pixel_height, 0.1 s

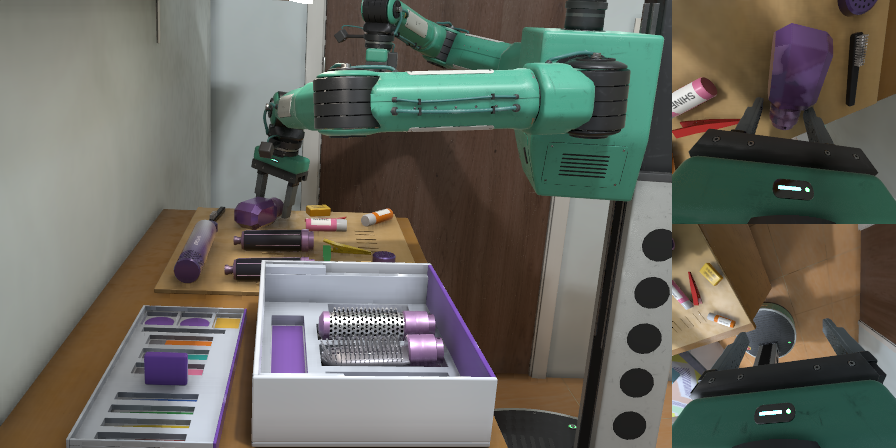R 101 207 1763, 0 100 0, 12 0 99, 110. L -115 409 1524, -16 98 8, -85 -17 49, 60. Base. Camera 448, 1 28 96, 100 -5 0

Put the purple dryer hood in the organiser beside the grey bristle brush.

R374100242 L272205039500500500476 B500500500
